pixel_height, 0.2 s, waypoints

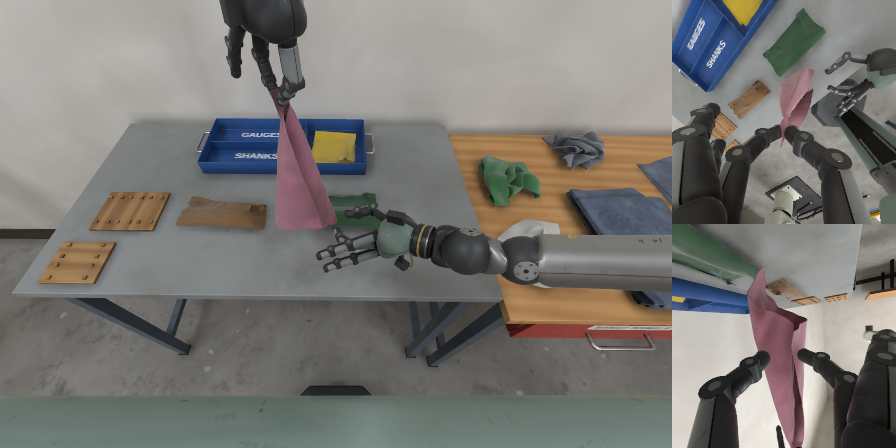R 20 478 344, -83 30 46, -49 -1 -87, 31, tips 0 -25 145, 23 99 133, 0 23 147, -23 102 129. L -83 223 392, -9 99 12, 64 14 -75, 0, tips 0 9 145, 23 -78 145, 0 -7 148, -23 -77 145. Base. Head 0 54. Camera 665, 0 81 58, 100 0 0

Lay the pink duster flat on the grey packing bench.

R333225178502512503499t500500500i500504496m500500500r500500500 L277090442t500483492i500499500m500526485r500500500 B500500500 E499500
